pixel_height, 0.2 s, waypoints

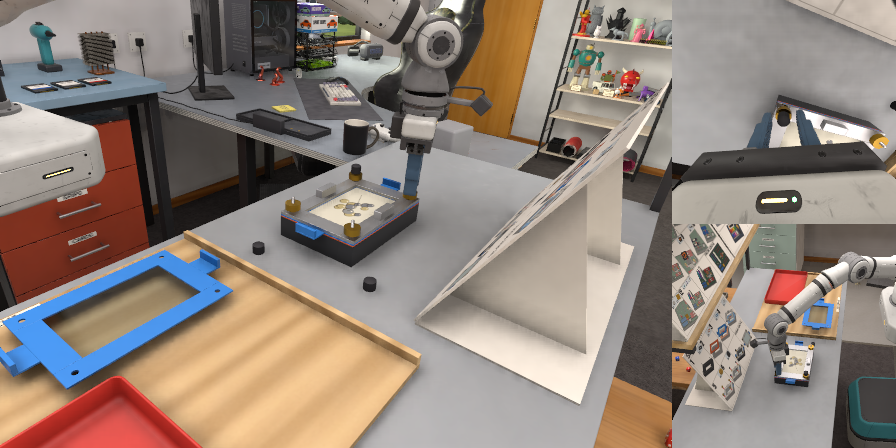R 146 296 710, 0 100 0, -25 0 -97, 34. Base. Camera 369, 3 47 88, 100 -6 0

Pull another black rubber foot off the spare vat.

R411182073500500500474 B500500500
